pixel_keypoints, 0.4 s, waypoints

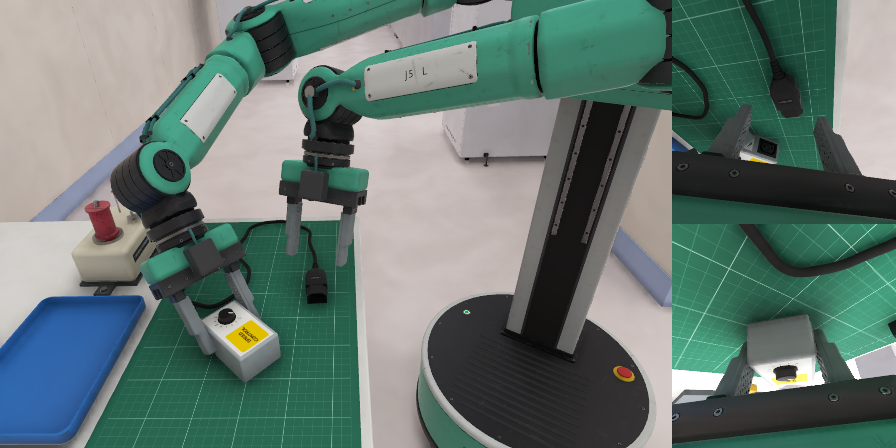R -133 131 547, 43 90 8, 70 -40 59, 56. L -27 38 612, -11 97 20, 93 18 -33, 64. Camera 418, -3 -85 -53

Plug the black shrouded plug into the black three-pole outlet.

R349528500371678507415636496 L488459525507592528453573526
